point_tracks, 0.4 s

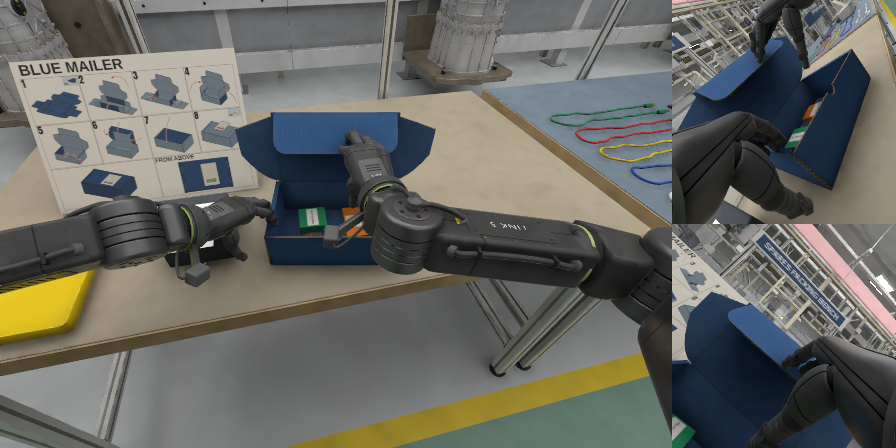R 21 -83 523, -16 0 99, -16 -99 -3, 81, tips 13 -11 103, 17 82 106, 4 94 104, -10 90 102, -24 88 85. L -134 24 537, 22 46 86, -58 77 -27, 64, tips 12 -1 105, 18 -77 106, 3 -78 105, -11 -77 102, -24 -79 90. Base. Head 0 45. Camera 473, 0 -71 -70
0: (366.5, 158.6, 0.405)
1: (352.3, 202.9, 0.525)
2: (342.8, 142.6, 0.522)
3: (0.013, -0.011, 0.103)
4: (0.017, 0.082, 0.106)
5: (0.004, 0.094, 0.104)
6: (-0.010, 0.090, 0.102)
7: (-0.024, 0.088, 0.085)
10: (218.5, 199.7, 0.434)
11: (240.1, 256.6, 0.526)
12: (271.8, 218.0, 0.548)
13: (0.012, -0.001, 0.105)
14: (0.018, -0.077, 0.106)
15: (0.003, -0.078, 0.105)
16: (-0.011, -0.077, 0.102)
17: (-0.024, -0.079, 0.090)
base: (0.000, 0.000, 0.000)
head: (0.002, 0.781)

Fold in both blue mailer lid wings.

0: (365.8, 160.2, 0.413)
1: (352.0, 204.1, 0.532)
2: (342.6, 144.8, 0.530)
3: (0.013, -0.010, 0.103)
4: (0.017, 0.089, 0.104)
5: (0.004, 0.087, 0.106)
6: (-0.010, 0.089, 0.102)
7: (-0.024, 0.089, 0.086)
10: (220.1, 201.0, 0.438)
11: (241.0, 257.5, 0.529)
12: (271.8, 220.6, 0.552)
14: (0.018, -0.077, 0.105)
15: (0.004, -0.071, 0.106)
16: (-0.011, -0.078, 0.102)
